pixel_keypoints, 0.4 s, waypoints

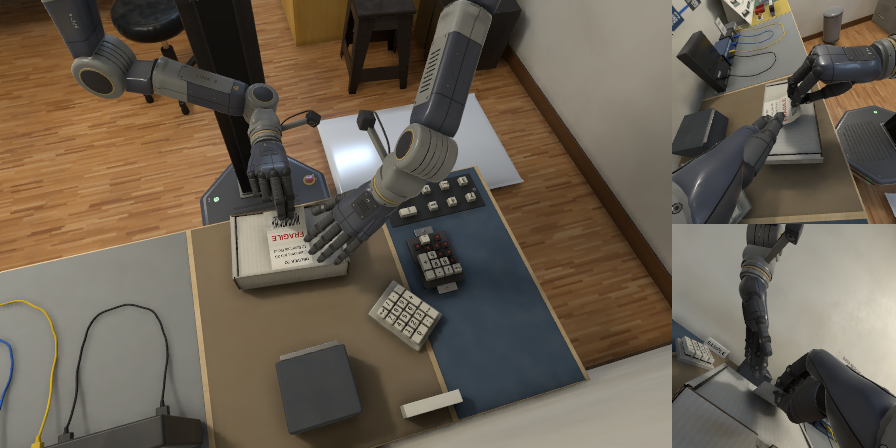R -96 -21 758, 12 97 22, 17 19 -97, 0, tips 15 42 123, 24 51 125, 6 51 125, -10 43 56, -22 41 51. L 36 -16 758, 7 14 99, 82 -58 2, 28, tips 56 -104 74, 27 -144 96, 4 -150 106, -18 -145 97, -40 -123 85. Base. Camera 768, 2 -47 -88

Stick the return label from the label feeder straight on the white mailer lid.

R440393529449485528450487529t504532481i494481490m498484490r500500500l501500501 L501475541513482535496501535t500500501i500500500m500497496r500501500
